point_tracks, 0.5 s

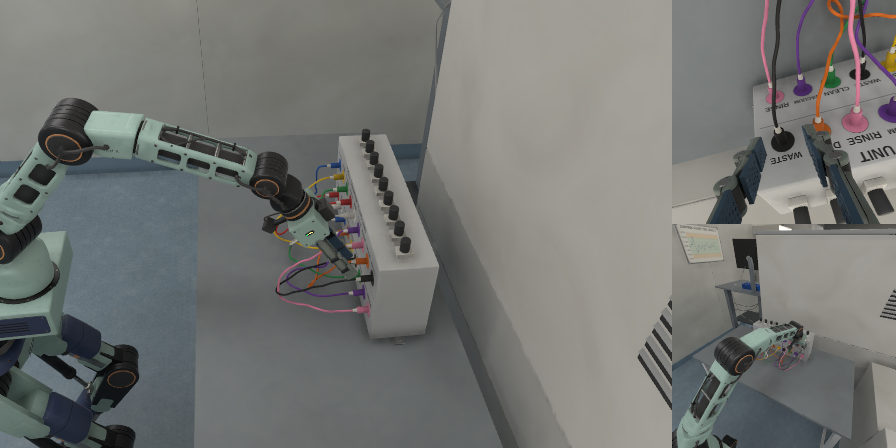R 20 78 1325, 51 60 62, -16 -64 75, 46. Base. Camera 1972, 5 -77 -64
0: (314.4, 226.1, 1.251)
1: (347.3, 270.7, 1.300)
2: (342.0, 249.3, 1.350)
base: (0.000, 0.000, 0.000)

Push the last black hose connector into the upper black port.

0: (273.0, 176.1, 1.241)
1: (295.9, 242.3, 1.265)
2: (288.6, 197.5, 1.376)
